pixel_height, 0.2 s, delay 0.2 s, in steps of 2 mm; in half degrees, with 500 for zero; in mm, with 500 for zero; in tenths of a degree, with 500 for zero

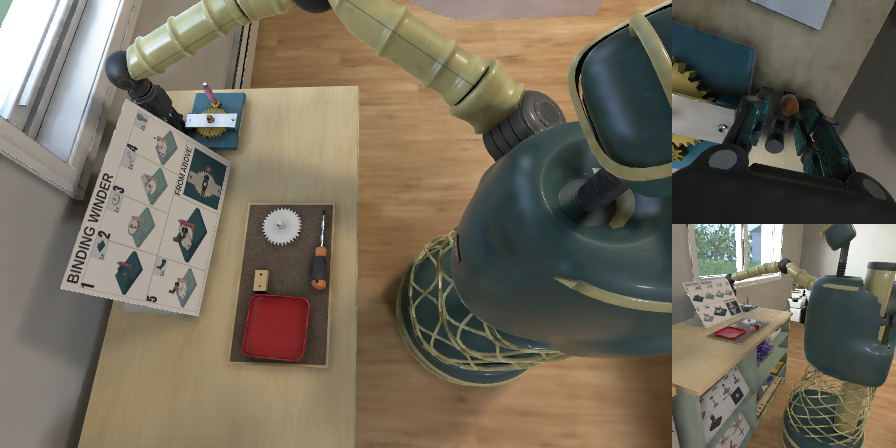R -541 898 665, 0 100 0, -100 0 5, 40. Base. Camera 1668, -7 93 37, 100 8 0

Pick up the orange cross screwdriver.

R163118409 B500500500
